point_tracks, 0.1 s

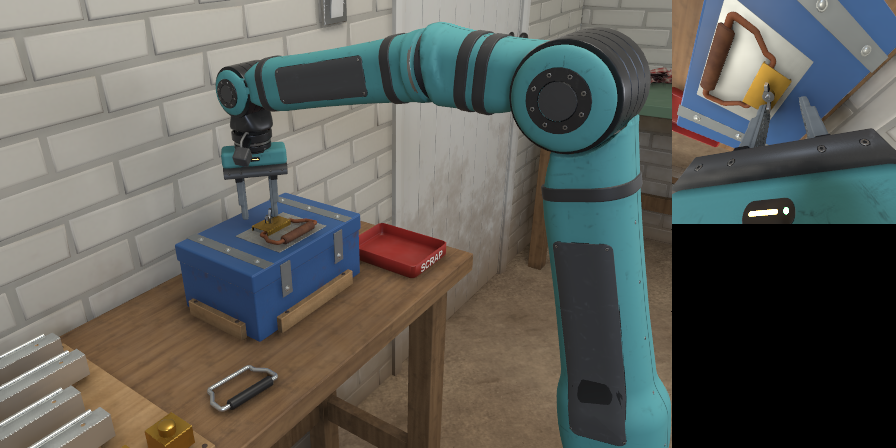R -140 -25 1108, 4 90 43, -99 10 -12, 42. Camera 603, -4 -90 -43
0: (252.2, 146.6, 1.056)
1: (275.6, 207.7, 1.111)
2: (241.6, 211.0, 1.104)

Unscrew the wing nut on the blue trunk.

0: (240.3, 147.5, 1.054)
1: (264.2, 208.7, 1.109)
2: (230.2, 212.0, 1.101)
